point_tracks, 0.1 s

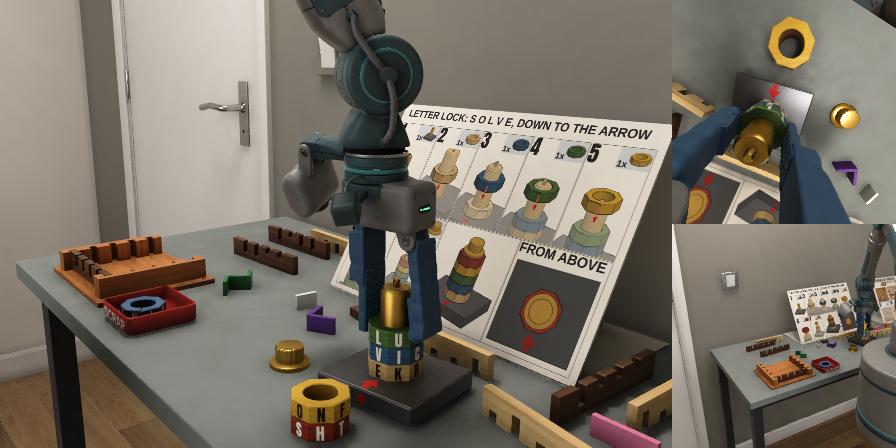R 42 98 725, 1 97 23, -73 -15 67, 53. Base. Camera 340, 0 -97 -24
0: (375.4, 204.3, 0.697)
1: (402.6, 325.6, 0.700)
2: (349.0, 308.6, 0.749)
base: (0.000, 0.000, 0.000)

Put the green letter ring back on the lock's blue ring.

0: (374.5, 206.5, 0.698)
1: (405.9, 329.1, 0.697)
2: (344.2, 309.3, 0.754)
